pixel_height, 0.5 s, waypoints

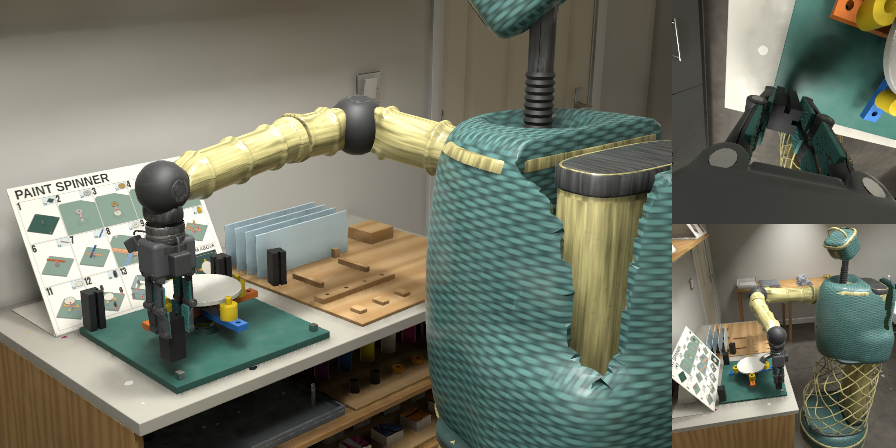R -279 616 1463, 0 100 -1, 75 0 67, 32. Base. Camera 731, 0 29 96, 100 1 0

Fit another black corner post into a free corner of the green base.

R178334096500499501490 B500500500
